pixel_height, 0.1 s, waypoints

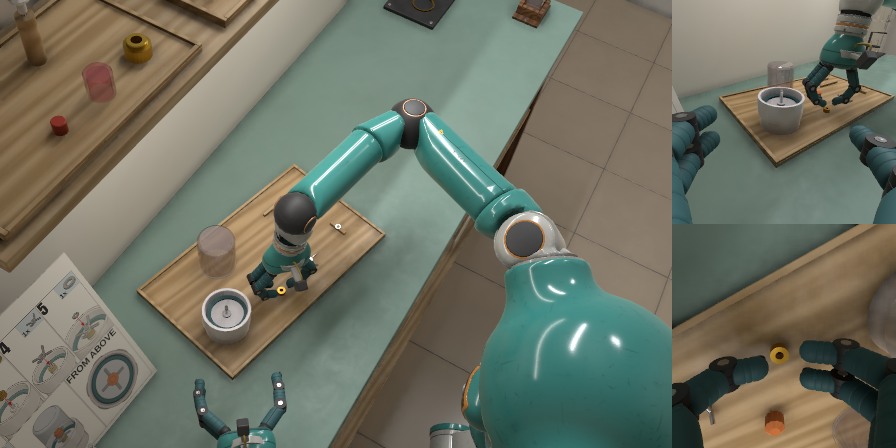R 6 1293 745, -8 100 -5, -91 -9 -41, 22, tips 0 -20 130, 12 19 130, -12 19 130. L -55 1205 507, -18 17 97, 98 0 18, 108, tips 0 63 145, 12 -62 147, -12 -62 147. Base. Camera 1321, 7 82 57, 100 -9 0

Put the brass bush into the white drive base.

R281289019500500500501t500500500i500500500m500500500 L238385116t500499500i500499500m500499500 B500500500
